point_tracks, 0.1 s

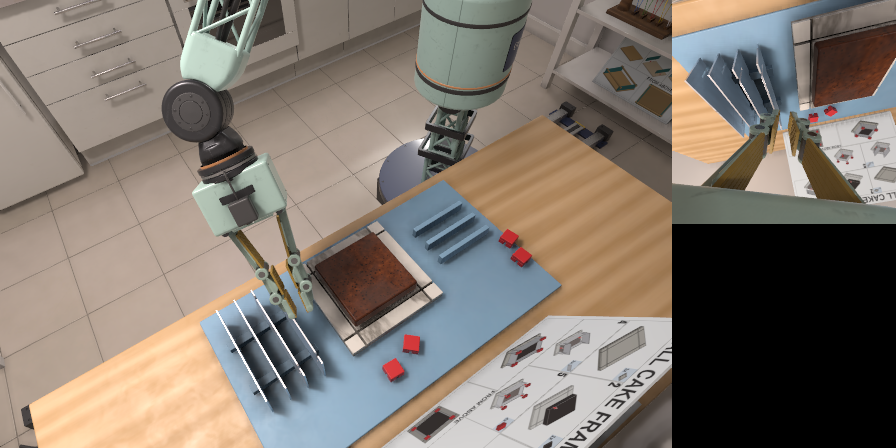R -67 127 747, 38 87 32, 92 -39 -3, 18. Base. Camera 793, -5 -59 -81
0: (264.6, 237.7, 0.708)
1: (285.0, 302.9, 0.748)
2: (305.8, 294.1, 0.746)
base: (0.000, 0.000, 0.000)

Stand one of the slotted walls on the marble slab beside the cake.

0: (257.7, 242.3, 0.706)
1: (278.1, 309.1, 0.740)
2: (298.4, 297.9, 0.748)
